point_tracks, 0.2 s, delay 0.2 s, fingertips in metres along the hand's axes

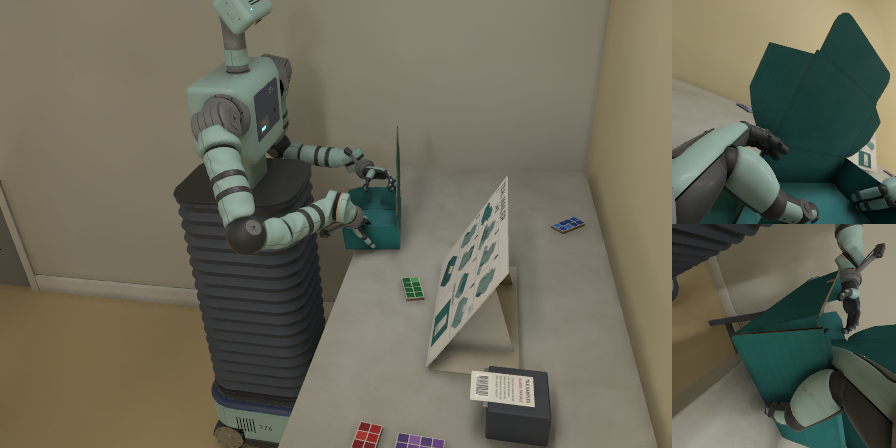R 107 55 1725, 55 79 28, 19 -44 88, 9, tips 13 29 104, 17 49 104, 3 52 104. L 131 -112 1897, -12 69 -71, -96 9 25, 61, tips 13 -3 105, 18 -75 105, 4 -78 105. Base. Camera 922, -7 -87 -49
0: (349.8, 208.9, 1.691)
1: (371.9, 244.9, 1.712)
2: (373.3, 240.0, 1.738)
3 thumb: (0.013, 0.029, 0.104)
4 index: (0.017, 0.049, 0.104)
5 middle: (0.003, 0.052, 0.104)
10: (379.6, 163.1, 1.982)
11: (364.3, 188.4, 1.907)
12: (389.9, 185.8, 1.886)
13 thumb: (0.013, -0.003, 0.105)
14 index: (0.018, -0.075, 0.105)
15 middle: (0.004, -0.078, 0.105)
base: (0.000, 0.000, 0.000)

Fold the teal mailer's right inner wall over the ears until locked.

0: (349.7, 212.2, 1.693)
1: (372.8, 246.8, 1.718)
2: (373.7, 243.4, 1.736)
3 thumb: (0.013, 0.032, 0.103)
10: (379.6, 160.5, 1.976)
11: (364.3, 185.7, 1.901)
12: (389.8, 183.0, 1.881)
13 thumb: (0.012, -0.004, 0.105)
14 index: (0.018, -0.074, 0.105)
15 middle: (0.003, -0.078, 0.105)
